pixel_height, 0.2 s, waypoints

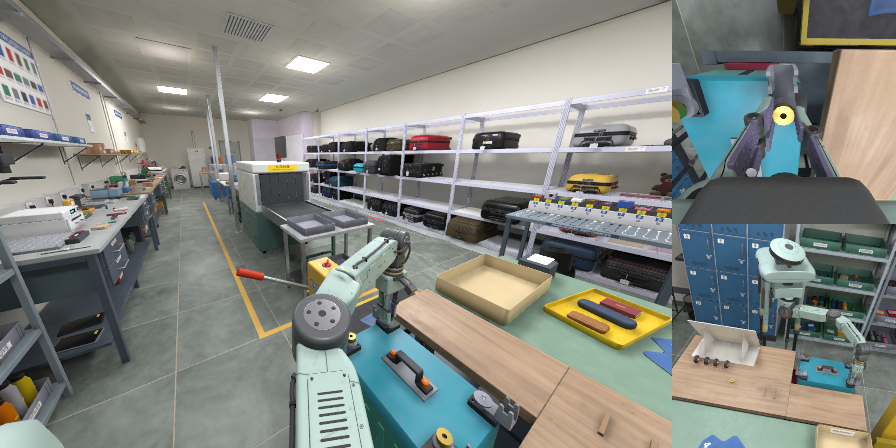R 168 481 611, 0 100 0, 84 0 55, 25. Base. Head 37 17. Camera 536, 0 29 96, 100 0 0

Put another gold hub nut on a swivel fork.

R388313054500524500507 B500500500
